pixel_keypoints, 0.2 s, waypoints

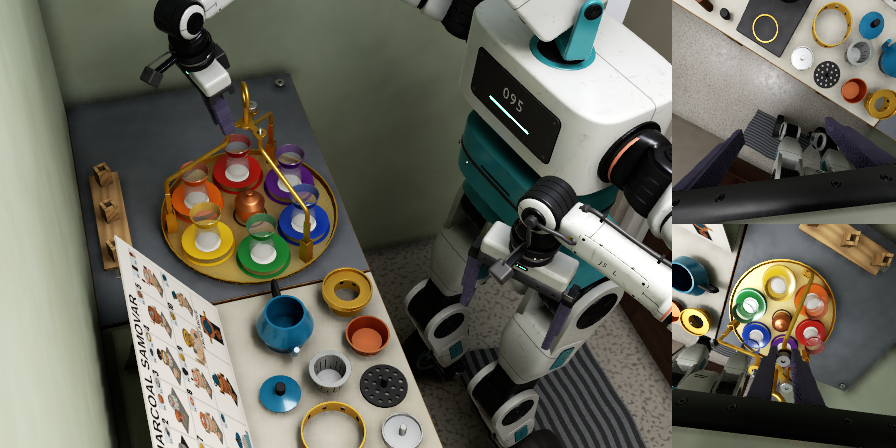R -201 -182 1555, 15 53 84, -57 -64 51, 22. L 261 142 1330, -5 65 76, -83 -45 32, 128. Base. Camera 1352, 5 -64 -76

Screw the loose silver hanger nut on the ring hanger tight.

R366269507387351503386339498 L686566500 B500500500
